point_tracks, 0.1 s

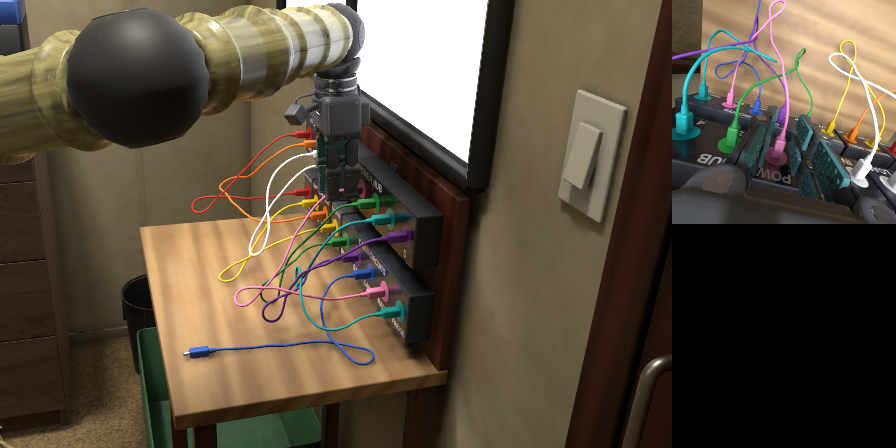R 3 -63 1131, 2 91 42, -31 -39 87, 26. Camera 1366, 4 -91 -41
0: (335.0, 108.3, 1.081)
1: (341.3, 188.1, 1.111)
2: (332.1, 178.0, 1.151)

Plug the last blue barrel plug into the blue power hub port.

0: (327.1, 104.9, 1.073)
1: (334.4, 185.1, 1.104)
2: (324.9, 174.9, 1.144)
